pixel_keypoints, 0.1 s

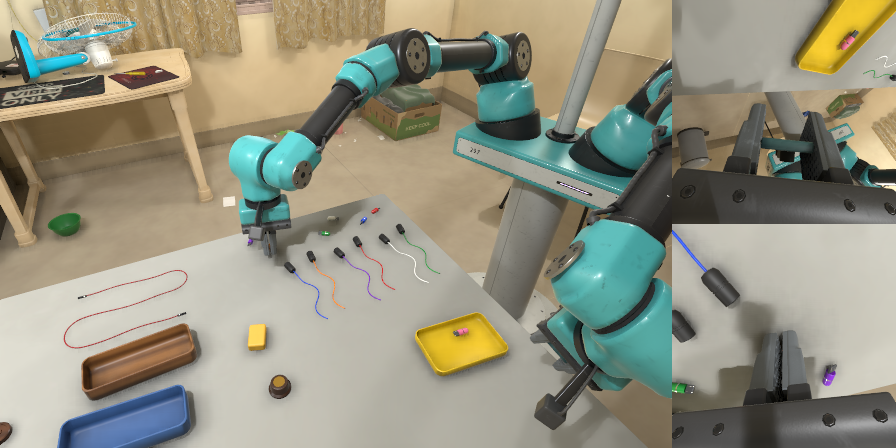R -138 44 854, 3 85 53, -98 13 -16, 3. L 301 166 562, -1 31 95, -59 -77 25, 33. Camera 573, -1 -80 -60

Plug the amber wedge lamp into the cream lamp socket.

R430455504444530504429532503 L775674500712670493723689507
